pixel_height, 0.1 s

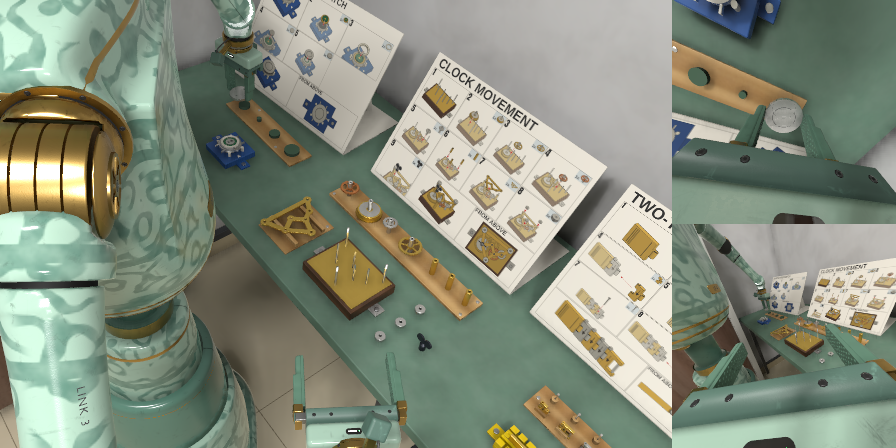R 70 741 419, -7 7 100, 100 -3 7, 110. L -159 918 1247, -1 100 1, -77 -1 64, 50. Base. Camera 978, 6 74 67, 100 -8 0

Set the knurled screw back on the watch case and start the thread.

R344365236 L237095068500480500492 B500500500
